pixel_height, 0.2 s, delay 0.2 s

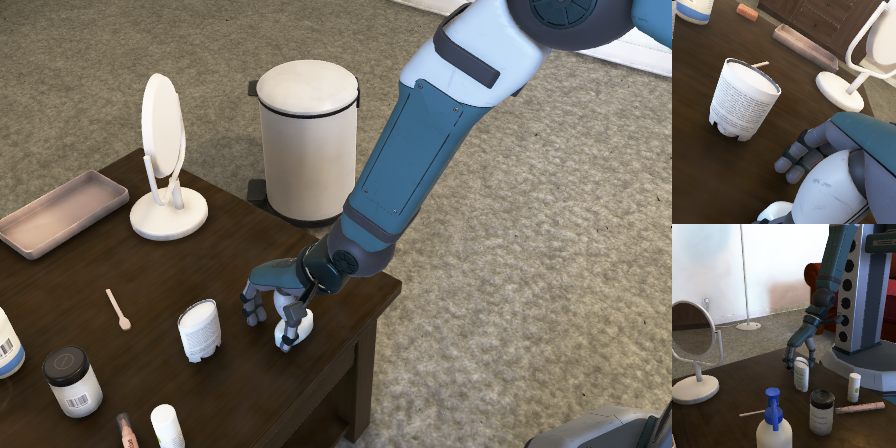R -88 662 540, -13 98 -14, -70 0 71, 50, tips 15 15 125, 21 79 125, 4 79 125. Camera 683, 0 66 75, 100 0 0

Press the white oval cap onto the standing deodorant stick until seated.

R286325022500503501501t500500500i500500500m500500499
